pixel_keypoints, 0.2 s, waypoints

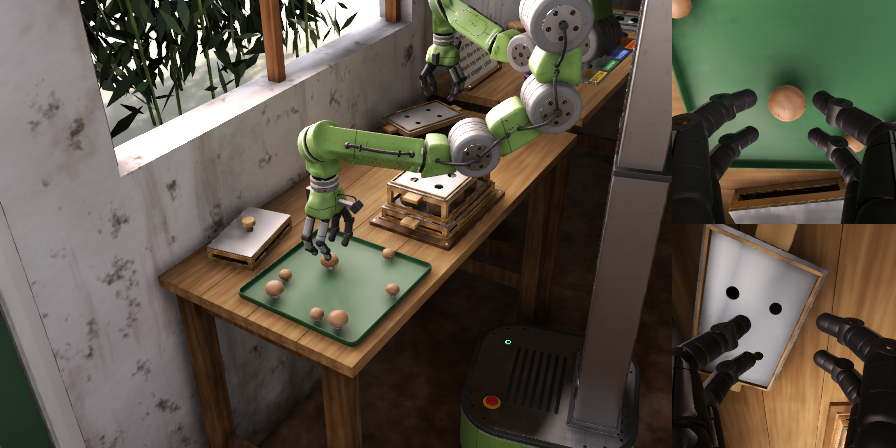R 311 -384 2118, 5 84 54, 80 28 -52, 54, tips 18 -35 147, 18 35 147, -18 35 147, -18 -35 147. L -14 47 1596, 6 84 54, -59 46 -66, 46, tips 19 31 147, 18 -31 147, -18 -31 147, -18 31 147. Base. Camera 960, -5 -84 -54

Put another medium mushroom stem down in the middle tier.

R606244500595300499615307501t500500500i500500500m500500500r500499500 L488463500483543500501521500t500500500i500500500m500500500r500500501 B500500500
